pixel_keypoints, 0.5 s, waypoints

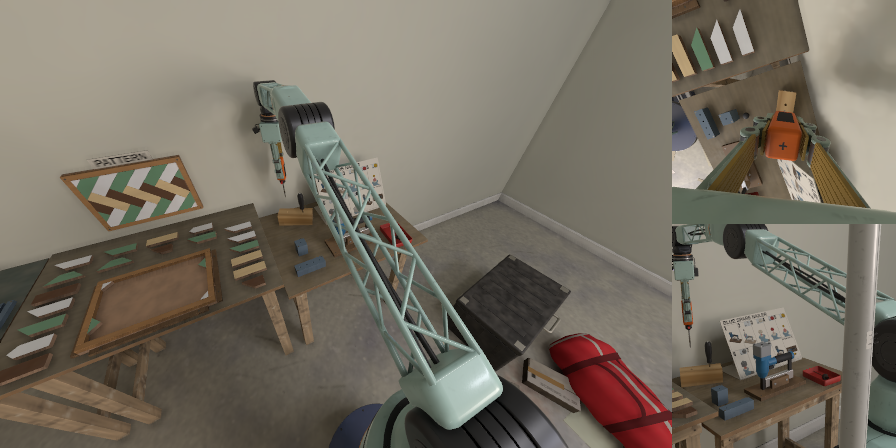R -272 -260 1115, 1 76 65, -2 -65 76, 41. Base. Head -18 41. Camera 867, 0 -75 -66

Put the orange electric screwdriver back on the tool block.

R442403542445439546446433534 B500501500 E500500
